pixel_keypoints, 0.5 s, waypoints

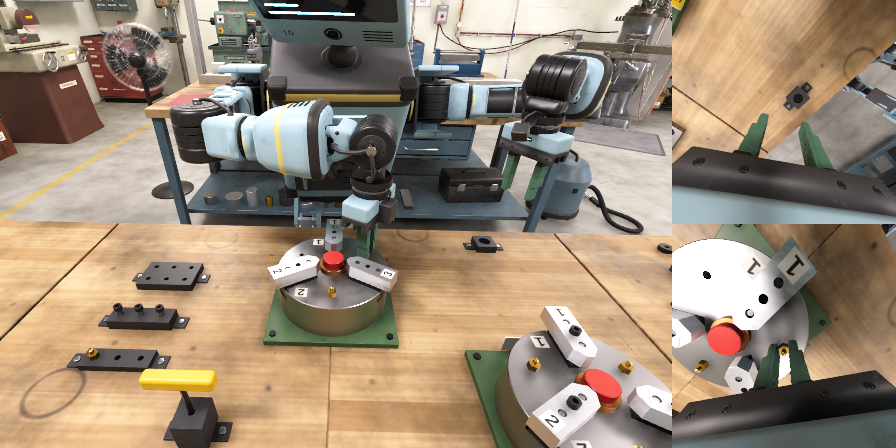R 56 48 642, -2 84 54, 52 -45 72, 14. L 370 -72 696, -1 84 54, -48 -48 73, 44. Base. Camera 480, 2 -84 -54

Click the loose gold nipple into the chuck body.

R533446494524541492534525498 L700358500 B500500500
